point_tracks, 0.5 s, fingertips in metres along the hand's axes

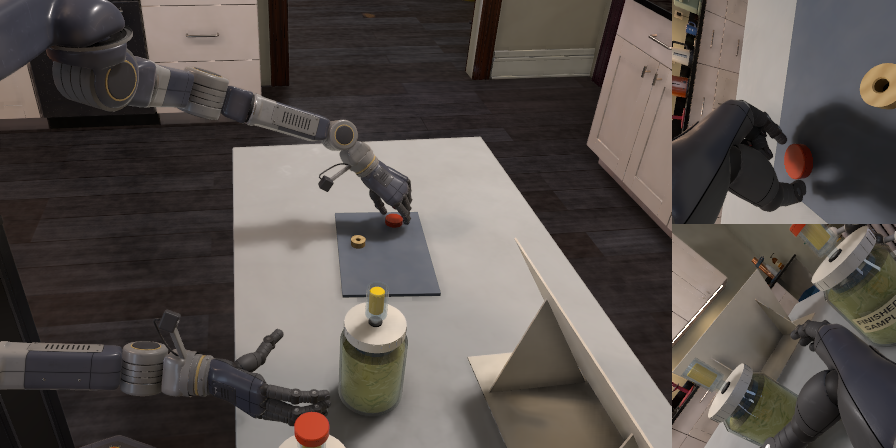R -50 209 965, 86 -24 45, 51 50 -71, 96, tips 15 -26 115, 21 120 115, 4 121 116, -13 120 113, -28 114 95. L 136 -21 1494, 25 57 79, -77 -38 52, 31, tips 15 -15 124, 15 -78 126, 7 -44 74, -10 -40 66, -21 -39 59. Base. Camera 856, 2 -82 -57
0: (226.7, 391.1, 0.911)
1: (284.3, 338.5, 1.006)
2: (320.7, 388.8, 0.924)
3 thumb: (0.015, -0.026, 0.115)
4 index: (0.021, 0.120, 0.115)
5 middle: (0.004, 0.121, 0.116)
6 ring: (-0.013, 0.120, 0.113)
7 little: (-0.028, 0.114, 0.095)
10: (383.8, 182.2, 1.400)
11: (384.8, 210.0, 1.508)
12: (402.7, 218.2, 1.481)
13 thumb: (0.015, -0.015, 0.124)
14 index: (0.015, -0.078, 0.126)
15 middle: (0.007, -0.044, 0.074)
16 ring: (-0.010, -0.040, 0.066)
17 little: (-0.021, -0.039, 0.059)
base: (0.000, 0.000, 0.000)

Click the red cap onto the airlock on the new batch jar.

0: (226.7, 391.1, 0.911)
1: (284.3, 338.4, 1.006)
2: (320.8, 388.7, 0.924)
3 thumb: (0.015, -0.026, 0.114)
7 little: (-0.028, 0.117, 0.092)
10: (383.1, 185.9, 1.405)
11: (386.2, 214.2, 1.510)
12: (399.9, 220.5, 1.489)
13 thumb: (0.014, -0.022, 0.124)
14 index: (0.015, -0.067, 0.126)
16 ring: (-0.010, -0.040, 0.065)
